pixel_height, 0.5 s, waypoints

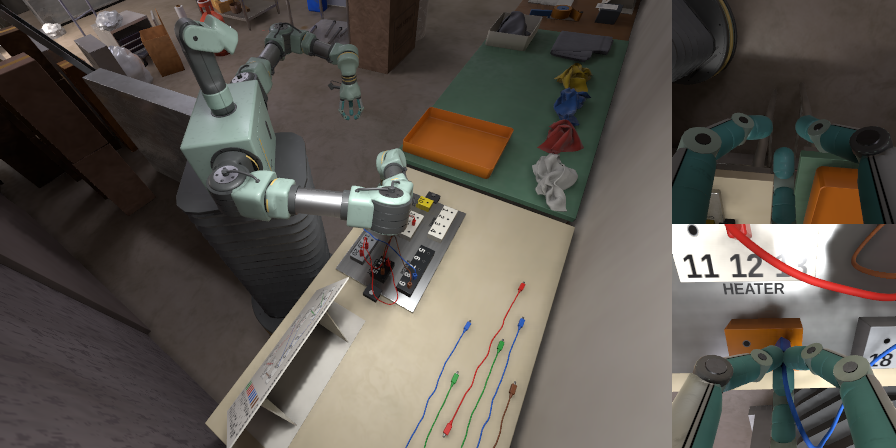R 96 869 674, -2 100 -2, -90 -3 -43, 2, tips 0 -9 146, 7 4 144, -8 4 144. L -12 779 1158, 0 100 -4, -1 4 100, 23, tips 0 20 147, 17 -10 146, -17 -10 146. Base. Camera 947, -8 80 59, 99 10 0

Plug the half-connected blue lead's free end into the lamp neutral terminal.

R386212079500500500498t500504498i495497499m506497499 L351114167500500500499t500500500i500500500m500500500 B500500501
